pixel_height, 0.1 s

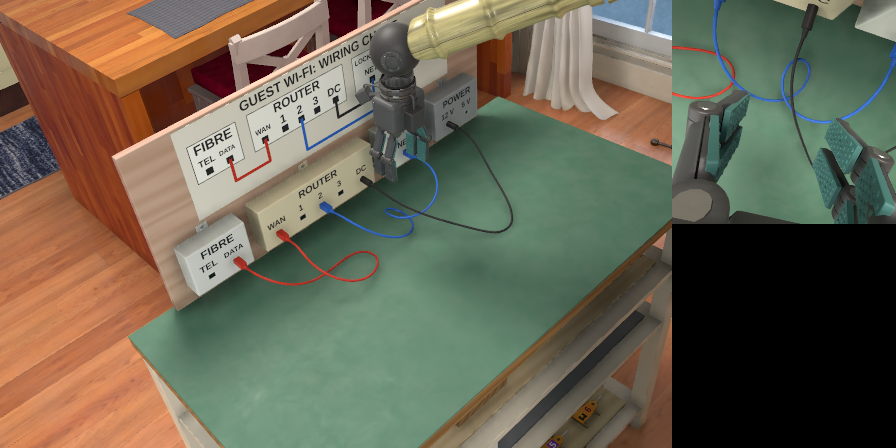R 17 788 1091, -3 100 4, 76 0 64, 70. Camera 970, -9 64 76, 99 13 0

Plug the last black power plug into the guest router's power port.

done
